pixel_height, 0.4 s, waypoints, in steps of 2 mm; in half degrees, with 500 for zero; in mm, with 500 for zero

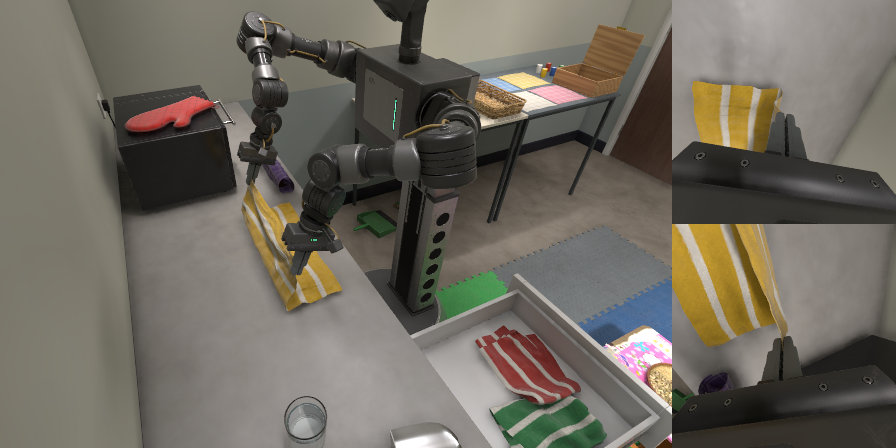R -273 692 1083, -33 93 -15, -84 -36 -40, 2. L -94 691 684, -33 93 -16, -84 -37 -40, 2. Camera 1739, 0 63 78, 100 0 0

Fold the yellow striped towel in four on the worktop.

R251180523500500501498 L298268523500500501501
